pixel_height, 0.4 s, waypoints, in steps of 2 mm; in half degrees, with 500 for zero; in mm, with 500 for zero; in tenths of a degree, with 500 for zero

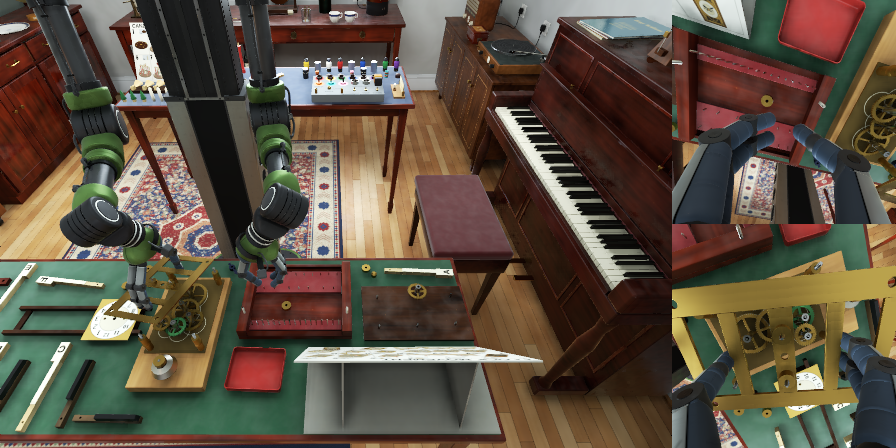R -420 695 496, 10 97 -20, -27 -16 -95, 109, tips 0 -63 146, 12 63 147, -12 63 147. L -175 694 505, 0 100 0, -98 0 -18, 19, tips 0 19 146, 12 -18 146, -12 -17 146. Base. Camera 1655, -1 71 71, 100 1 0

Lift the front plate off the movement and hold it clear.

R133278480472447513485t500534501i500473502m500472502 L264279480500500500499t500500500i500500500m500500500 B500500500
